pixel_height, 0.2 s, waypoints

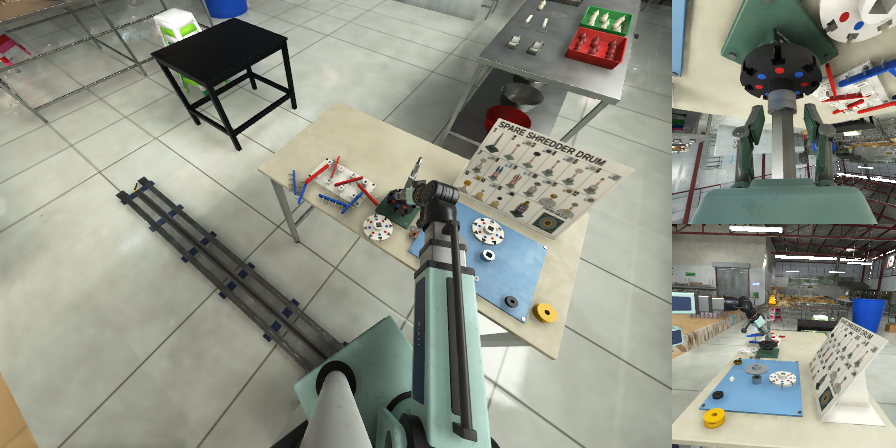R 259 668 498, -8 79 61, -99 -1 -13, 52. Base. Camera 783, 0 87 49, 100 0 0

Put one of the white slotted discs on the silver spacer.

R392208095501550500503 B500500500
